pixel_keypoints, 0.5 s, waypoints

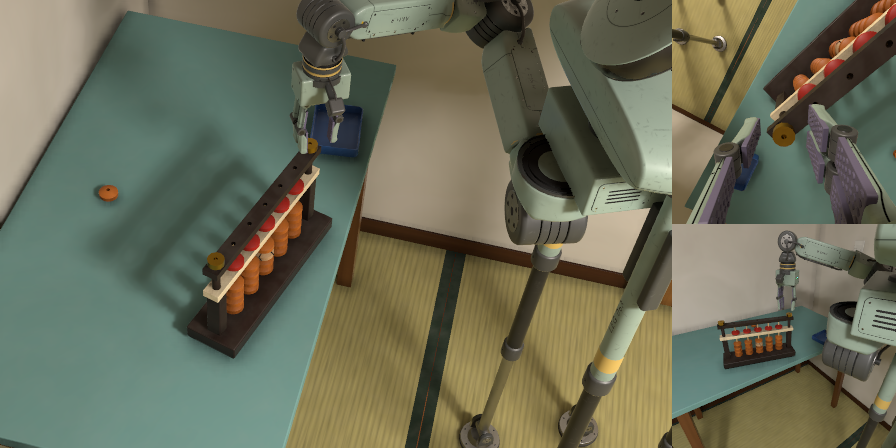R -33 -152 1841, -7 66 75, -94 20 -26, 44. Base. Camera 2300, 7 -65 -75

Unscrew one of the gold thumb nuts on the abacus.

R480271510493347509458353511
